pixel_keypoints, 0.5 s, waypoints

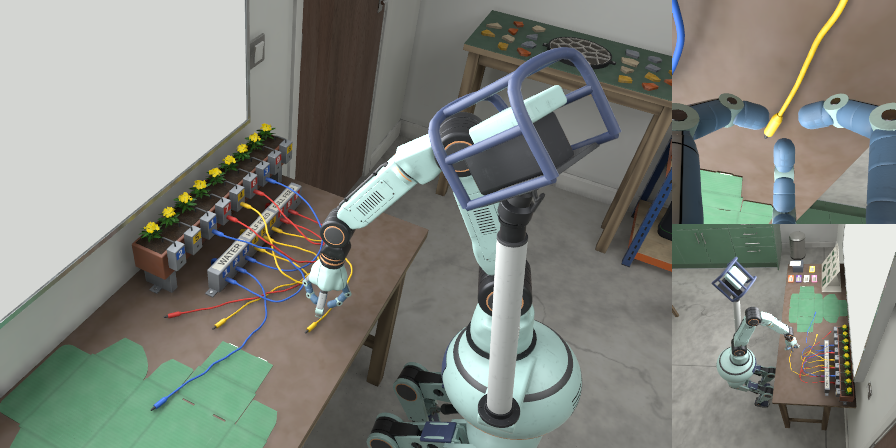R -35 210 1568, -17 81 57, 74 49 -47, 27, tips 0 -22 132, 19 10 133, -18 11 132. Base. Camera 1228, 8 -75 -65

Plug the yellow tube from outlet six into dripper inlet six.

R492581507476626508493643506t500500500i500500500m500500500 B500500500
